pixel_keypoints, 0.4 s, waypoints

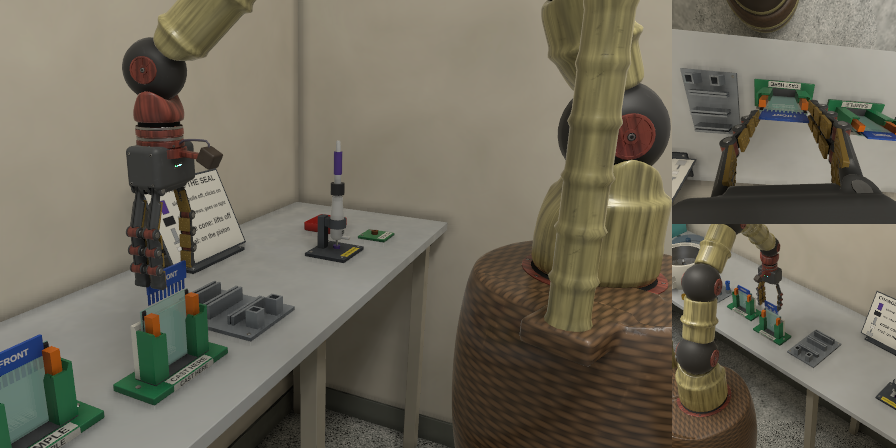R -245 60 824, -1 96 28, -33 26 -91, 78. Camera 1266, 1 -96 -28

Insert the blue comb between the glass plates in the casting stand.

R327455509351557505313589512
